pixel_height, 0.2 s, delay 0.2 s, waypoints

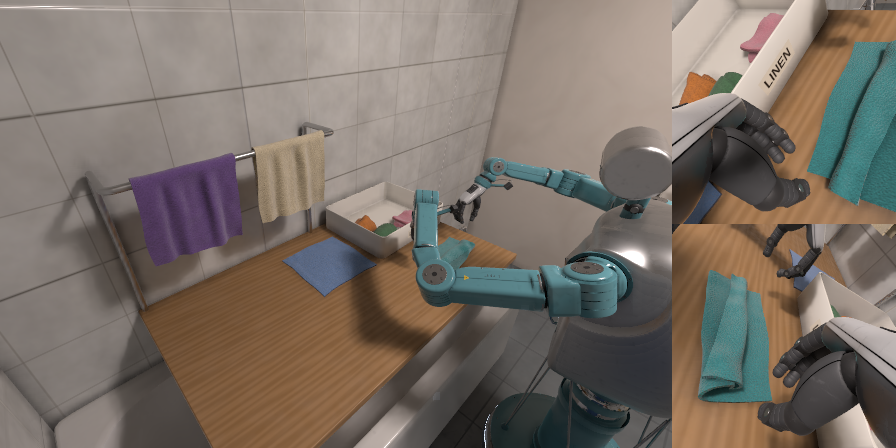R 503 660 1128, 4 100 -8, -96 2 -27, 30, tips 15 24 124, 21 69 125, 4 69 125. L 299 668 954, 23 95 -21, 23 -27 -94, 31, tips 15 -24 124, 21 -70 125, 4 -69 125. Base. Camera 762, -1 51 86, 100 1 0

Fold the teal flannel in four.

R466218102500500500499t500500500i500500500m500500500 L424248100515528505501t500500500i500499500m500500500 B500500500
